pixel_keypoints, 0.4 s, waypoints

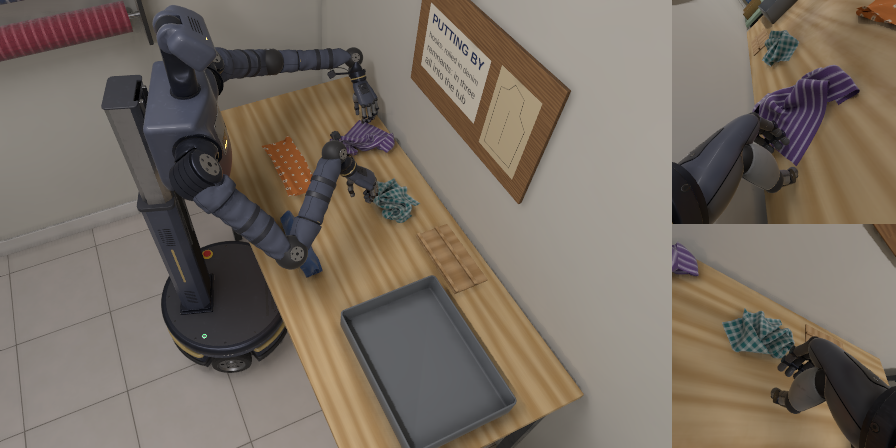R 75 -98 1708, -11 62 78, 99 -3 16, 26, tips 15 26 125, 21 68 125, 4 67 125, -13 68 122, -28 69 109. L 96 -416 2066, -2 60 80, -47 -71 52, 36, tips 15 -21 124, 21 -72 125, 4 -73 126, -12 -73 122, -28 -74 110. Base. Camera 1414, 1 -61 -79

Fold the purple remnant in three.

R528414500514453500530453500t500500500i500500500m500500500r500500500l500500500 L526305506521337504526348507t500500500i500500500m500500500r500500500l500500500 B500500500
